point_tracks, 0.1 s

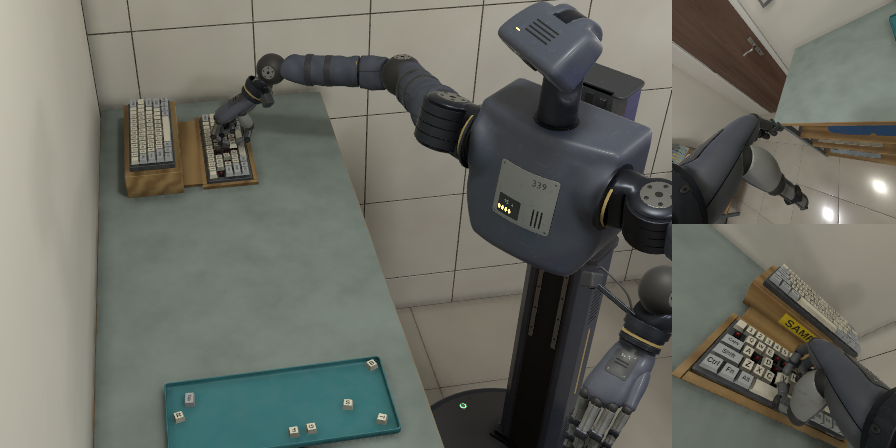R -253 -192 2318, 0 79 61, -99 7 -10, 5, tips 18 33 106, 18 60 108, 7 45 63, -10 42 56, -22 42 51. L 374 288 1378, -1 80 61, 68 -44 59, 96, tips 15 12 123, 21 -106 124, 4 -106 125, -13 -107 122, -28 -104 102. Base. Camera 1284, 1 -80 -61
0: (228.4, 101.7, 2.245)
1: (236.6, 144.1, 2.319)
2: (226.5, 144.8, 2.317)
3: (0.018, 0.033, 0.106)
4: (0.018, 0.060, 0.108)
5: (0.007, 0.045, 0.063)
6: (-0.010, 0.042, 0.056)
7: (-0.022, 0.042, 0.051)
10: (607.2, 362.9, 1.305)
11: (612.4, 399.2, 1.412)
12: (571.3, 444.3, 1.343)
13: (0.015, 0.012, 0.123)
14: (0.021, -0.106, 0.124)
15: (0.004, -0.106, 0.125)
16: (-0.013, -0.107, 0.122)
17: (-0.028, -0.104, 0.102)
base: (0.000, 0.000, 0.000)

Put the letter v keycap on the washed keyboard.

0: (228.8, 103.2, 2.249)
1: (235.7, 145.8, 2.322)
2: (227.5, 146.2, 2.320)
3: (0.018, 0.039, 0.103)
4: (0.019, 0.053, 0.105)
6: (-0.010, 0.042, 0.057)
7: (-0.021, 0.041, 0.052)
10: (607.1, 362.9, 1.305)
11: (612.4, 399.2, 1.412)
12: (571.2, 444.4, 1.343)
